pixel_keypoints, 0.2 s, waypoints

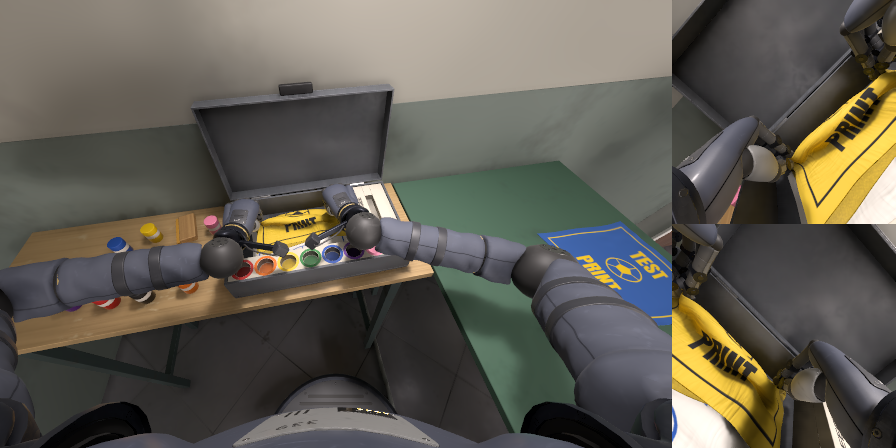R -15 -45 690, -10 17 98, -36 -93 12, 0, tips 14 48 124, 22 49 125, 6 49 126, -13 47 121, -28 49 109. L -209 -9 659, -10 17 98, -1 99 -17, 0, tips 15 -40 125, 23 -52 126, 4 -48 125, -13 -47 122, -28 -49 109. Base. Head 0 52. Camera 557, 0 -62 -79

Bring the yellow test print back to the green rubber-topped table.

R498449482495475484492466485t506534481i496480490m499488493r500500500l500500500 L407472483420496485420485486t505462479i495524489m501510494r500500500l500500500 B500500500 E499500
